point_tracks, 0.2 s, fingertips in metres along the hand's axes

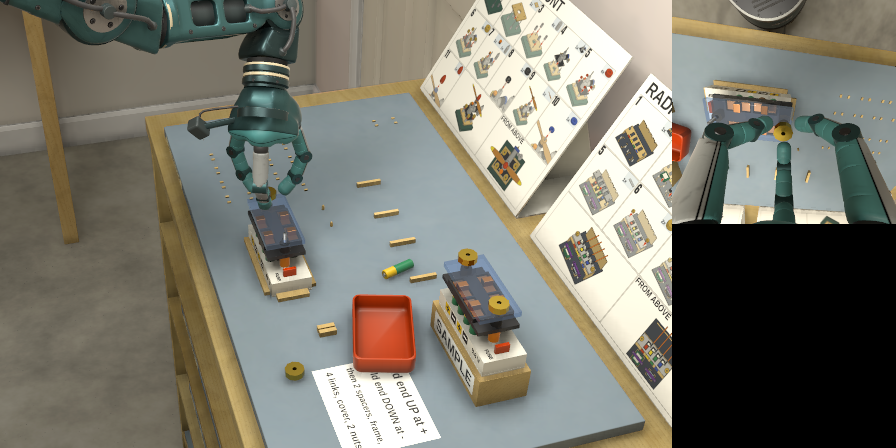R -93 -48 1374, -2 79 61, 9 -61 79, 31, tips 0 -24 152, 20 12 152, -21 12 152. Base. Camera 1737, 2 -80 -61
0: (264.2, 112.1, 1.301)
1: (263.6, 198.9, 1.354)
2: (269.1, 177.2, 1.395)
3 thumb: (0.000, -0.024, 0.152)
4 index: (0.020, 0.012, 0.152)
5 middle: (-0.021, 0.012, 0.152)
base: (0.000, 0.000, 0.000)

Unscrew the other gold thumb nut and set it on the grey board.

0: (264.2, 112.9, 1.302)
1: (264.5, 196.6, 1.360)
2: (268.3, 180.7, 1.390)
3 thumb: (0.000, -0.015, 0.152)
4 index: (0.013, 0.008, 0.152)
5 middle: (-0.013, 0.008, 0.152)
